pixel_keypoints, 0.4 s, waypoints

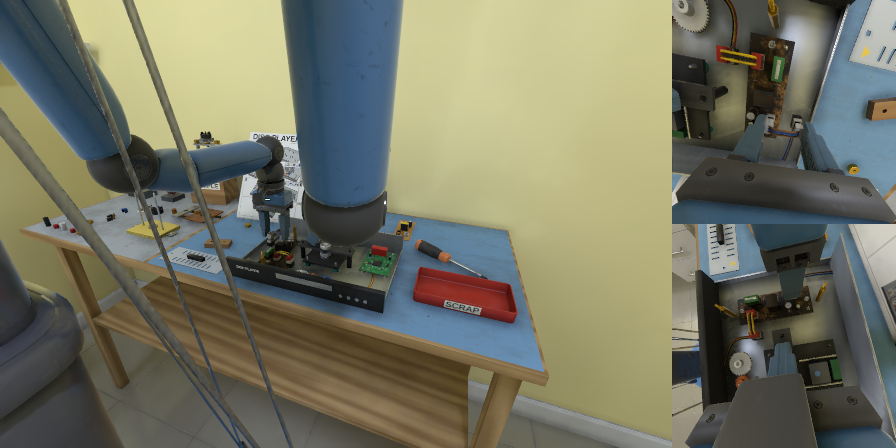R -58 37 780, -52 67 53, 35 -40 85, 0. L -167 24 849, 0 90 43, -94 -15 31, 50. Base. Camera 436, 1 -90 -43

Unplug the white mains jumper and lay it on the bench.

R500478510475530508478525508 L436449501430508499448513503 B500500500
